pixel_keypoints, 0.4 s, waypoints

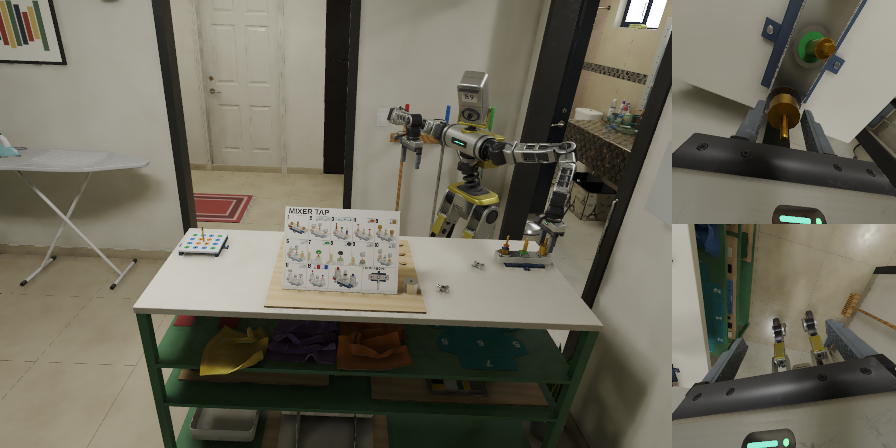R 365 -301 2142, -3 90 44, -42 -41 81, 110. L 863 92 1791, -3 90 44, -17 -44 88, 50. Base. Camera 927, 3 -90 -44

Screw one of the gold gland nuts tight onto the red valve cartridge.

R575372500 L714493500698529491716535509 B500500500
